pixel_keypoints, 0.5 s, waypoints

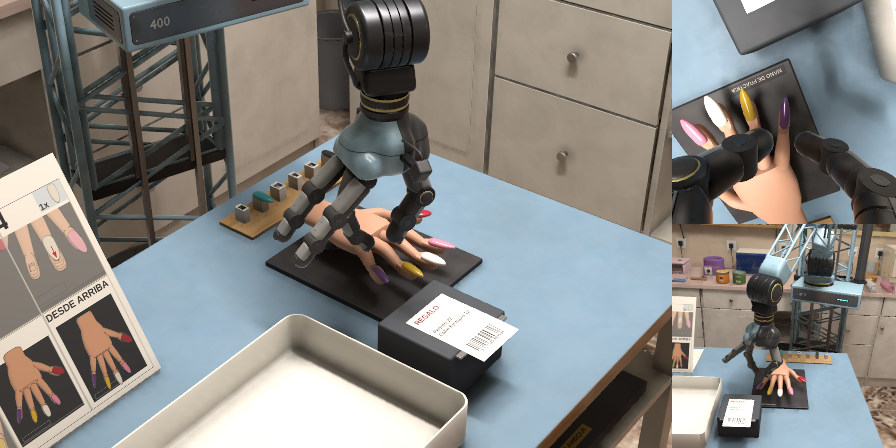R 58 10 1458, 0 84 54, -91 22 -35, 18, tips 0 -22 176, 30 124 157, 0 20 178, -30 124 157. Camera 1751, -2 -83 -55

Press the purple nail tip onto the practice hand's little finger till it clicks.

R571292476594410483540429473t500478500i500500501m500521500r500500500
